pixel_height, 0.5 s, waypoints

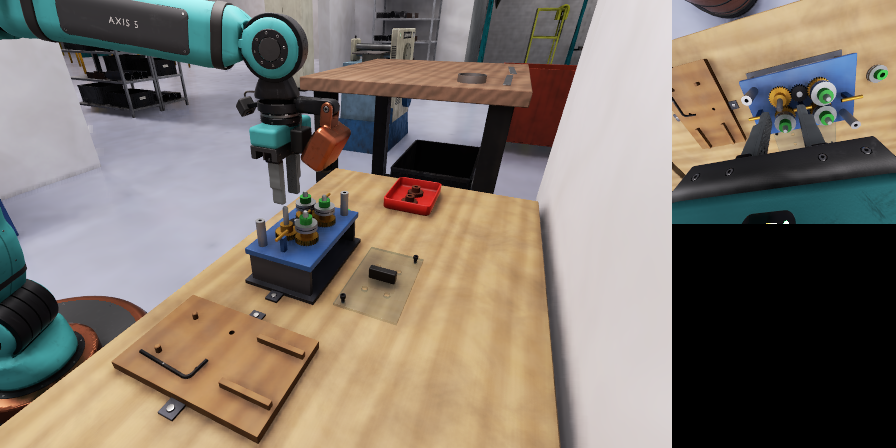R -85 252 558, 0 100 0, 42 0 91, 37. Camera 412, 0 49 87, 100 0 0

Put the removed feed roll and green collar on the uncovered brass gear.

R340157164500500500517
